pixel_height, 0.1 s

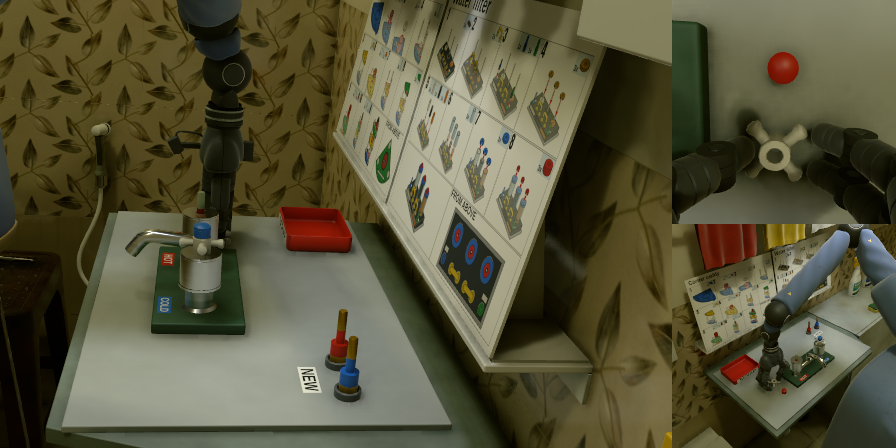R -151 477 1289, -1 100 0, -15 0 99, 41, tips 0 -34 176, 15 30 178, -15 29 178. Camera 510, 3 33 94, 100 -10 0

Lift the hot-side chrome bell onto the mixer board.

R216228033500500500502t500500500i500502500m500503500
